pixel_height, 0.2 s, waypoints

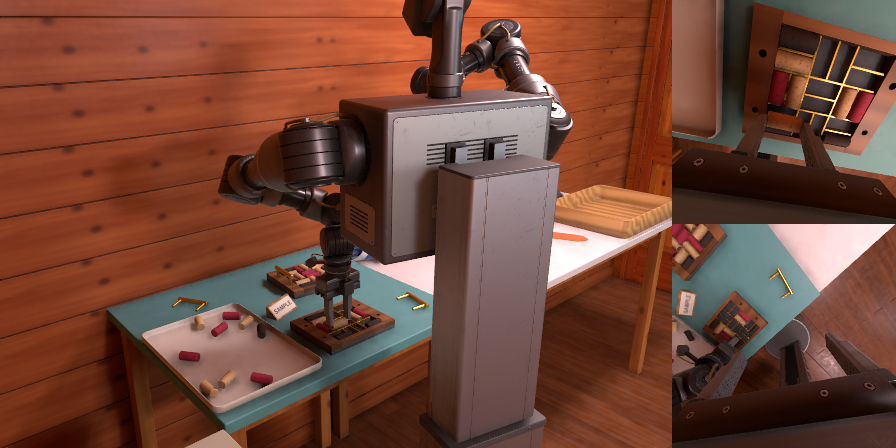R 220 414 1464, 0 100 0, 99 0 17, 110. L -4 699 1345, 0 100 -1, 77 0 64, 47. Base. Camera 766, 0 32 95, 100 1 0

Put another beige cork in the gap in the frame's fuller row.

R422195352 L336319059501499499490 B500500500
